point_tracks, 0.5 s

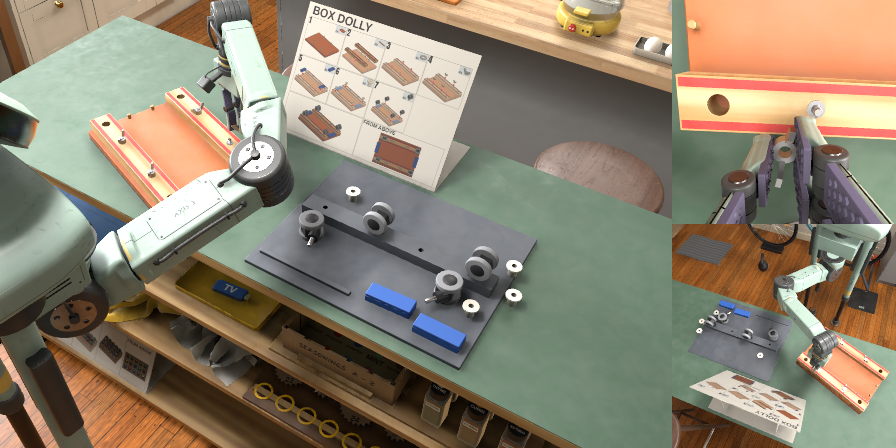R -206 -217 1517, -2 72 69, -64 -54 54, 13. Base. Camera 1894, 2 -72 -69
0: (235.1, 73.5, 1.433)
1: (243.7, 125.6, 1.508)
2: (234.9, 118.4, 1.526)
base: (0.000, 0.000, 0.000)

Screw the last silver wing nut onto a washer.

0: (223.1, 68.0, 1.438)
1: (232.7, 116.8, 1.521)
2: (223.3, 116.5, 1.521)
